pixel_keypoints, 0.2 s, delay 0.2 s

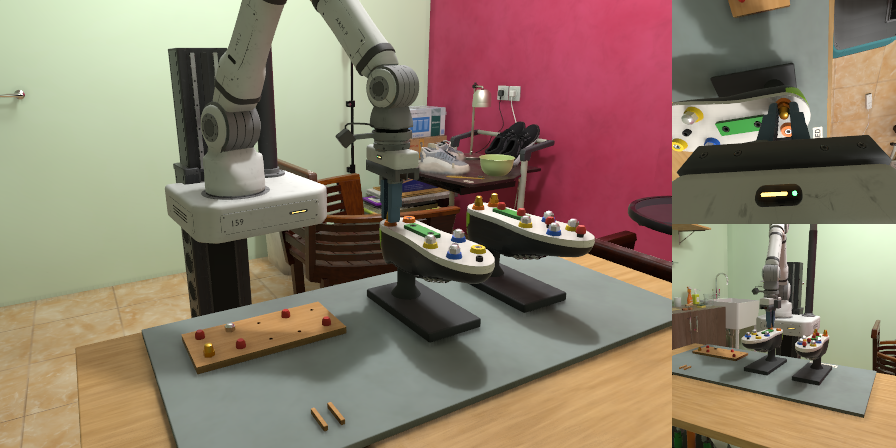R 100 -19 932, 2 95 31, -39 -28 88, 15. Base. Camera 445, -2 -95 -30

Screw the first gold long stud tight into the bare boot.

R554386500551486507556482493 B500500500
